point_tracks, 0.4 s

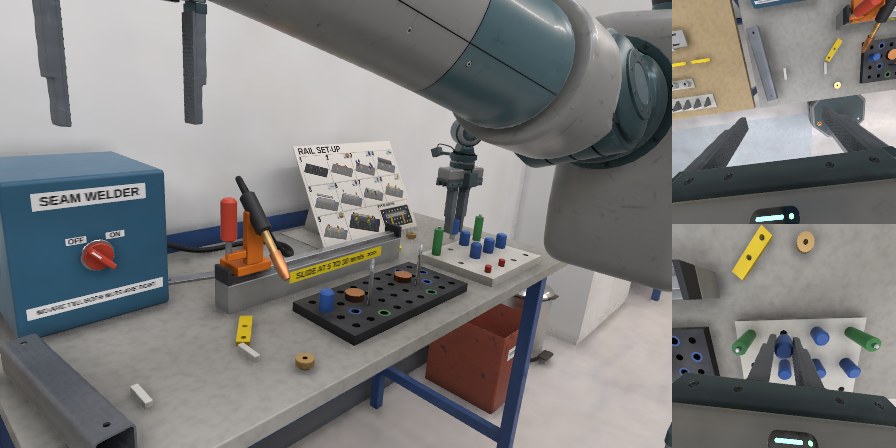R 319 10 1304, -6 96 29, 82 -11 56, 28. L -214 -117 507, -6 96 28, 71 -16 69, 128. Base. Camera 444, 6 -96 -28
0: (458.4, 183.5, 1.269)
1: (446.2, 227.7, 1.290)
2: (458.2, 225.7, 1.317)
10: (125.2, -12.1, 0.473)
11: (195.7, 112.2, 0.558)
12: (54.8, 112.2, 0.456)
base: (0.000, 0.000, 0.000)

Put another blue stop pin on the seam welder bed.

0: (453.2, 158.2, 1.216)
1: (444.4, 204.3, 1.245)
2: (449.7, 203.6, 1.257)
10: (125.3, -12.4, 0.473)
11: (195.8, 112.1, 0.558)
12: (54.9, 111.9, 0.456)
